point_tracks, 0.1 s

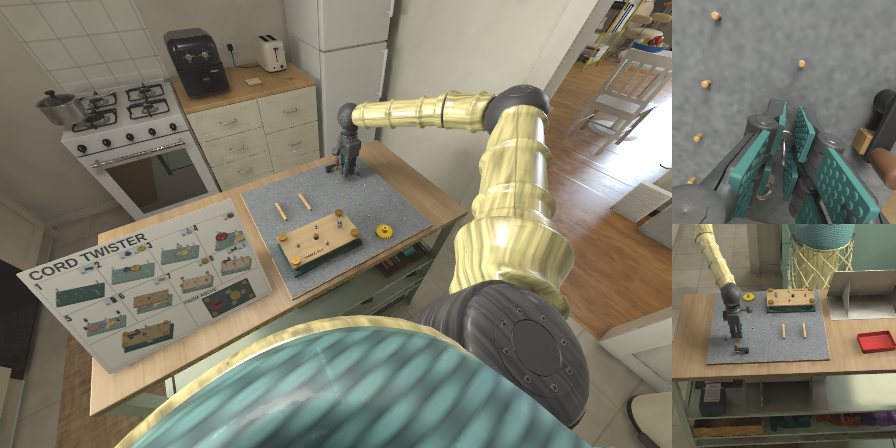R 48 -222 1022, 0 65 76, -50 -66 56, 10. Base. Head -36 50. Camera 1593, 0 -65 -76
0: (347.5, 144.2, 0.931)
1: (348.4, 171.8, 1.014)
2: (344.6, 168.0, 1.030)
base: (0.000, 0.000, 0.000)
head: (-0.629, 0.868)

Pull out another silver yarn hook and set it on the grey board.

0: (347.6, 147.2, 0.940)
1: (347.7, 173.7, 1.026)
2: (345.2, 171.1, 1.037)
